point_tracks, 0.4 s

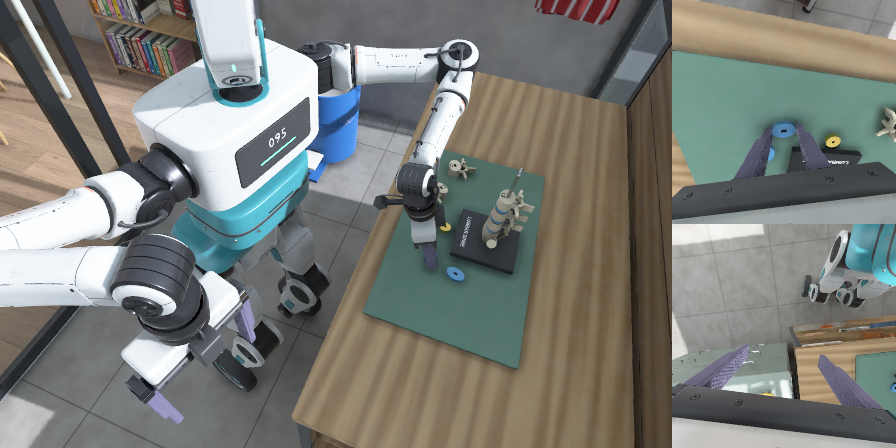R -173 205 608, -2 61 79, 60 -63 50, 128. L 229 72 1043, 29 61 74, 9 -79 61, 45. Base. Camera 889, 2 -61 -79
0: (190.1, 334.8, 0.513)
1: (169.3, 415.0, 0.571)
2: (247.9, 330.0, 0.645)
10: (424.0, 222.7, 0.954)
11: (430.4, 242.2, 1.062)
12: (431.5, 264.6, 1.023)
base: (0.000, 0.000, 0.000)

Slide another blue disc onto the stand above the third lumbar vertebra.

10: (431.0, 206.3, 0.914)
11: (437.2, 229.7, 1.020)
12: (438.1, 250.3, 0.984)
